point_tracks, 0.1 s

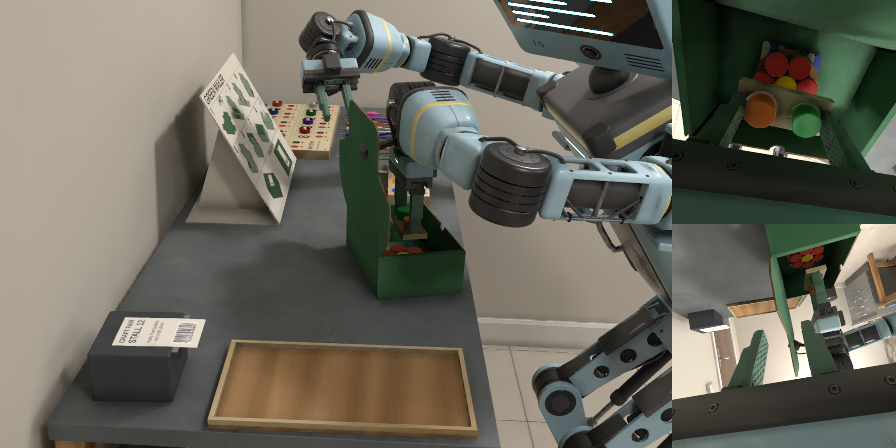R 5 -214 1620, 18 84 -51, 98 -9 20, 36. L 126 -12 1486, -2 92 38, -21 -38 90, 76. Base. Camera 665, 2 -92 -39
0: (326.5, 65.8, 1.681)
1: (323.1, 113.2, 1.614)
2: (351.6, 111.4, 1.626)
10: (409.9, 151.5, 1.440)
11: (398.8, 206.5, 1.529)
12: (414.4, 226.7, 1.443)
base: (0.000, 0.000, 0.000)

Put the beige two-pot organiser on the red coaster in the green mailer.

0: (326.2, 66.0, 1.681)
1: (322.9, 113.4, 1.614)
2: (351.4, 111.6, 1.626)
10: (407.6, 170.4, 1.456)
11: (397.0, 224.0, 1.544)
12: (411.9, 244.4, 1.460)
